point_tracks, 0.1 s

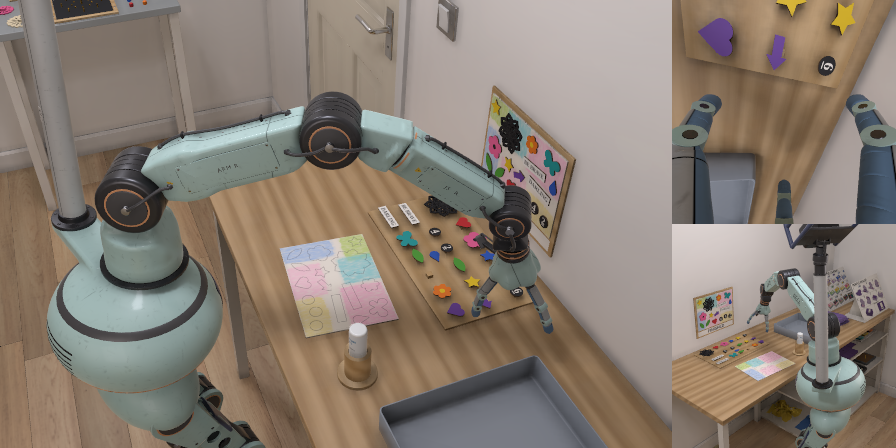R 359 156 1472, 21 70 68, 97 -21 -9, 142, tips 0 -82 147, 71 41 147, -71 41 147. Base. Camera 1968, -1 -76 -65
0: (513.0, 261.7, 1.390)
1: (475.6, 309.9, 1.479)
2: (557.0, 293.8, 1.464)
3: (0.000, -0.082, 0.147)
4: (0.071, 0.041, 0.147)
5: (-0.071, 0.041, 0.147)
base: (0.000, 0.000, 0.000)

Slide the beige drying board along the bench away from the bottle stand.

0: (517.2, 265.1, 1.389)
1: (480.0, 319.0, 1.465)
2: (557.8, 295.4, 1.471)
